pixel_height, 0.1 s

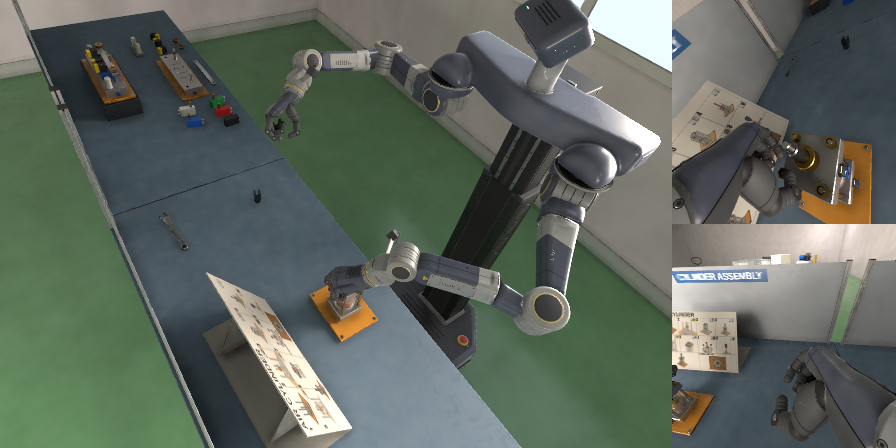R -55 811 989, 25 79 -56, -91 -1 -42, 9, tips 17 30 107, 18 64 108, 6 43 74, -10 40 66, -21 39 59. L 129 975 601, 0 100 1, 98 0 -21, 11, tips 22 -28 107, 17 -64 108, 6 -44 74, -10 -40 66, -21 -39 60. Base. Camera 1122, 9 76 65, 99 -11 0

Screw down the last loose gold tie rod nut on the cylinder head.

R284141311500500500501t499500500i500500500m500500500r500501499l500500499 L344296147499499500498t495498500i500500500m500500500r500500499l501500499 B500500500
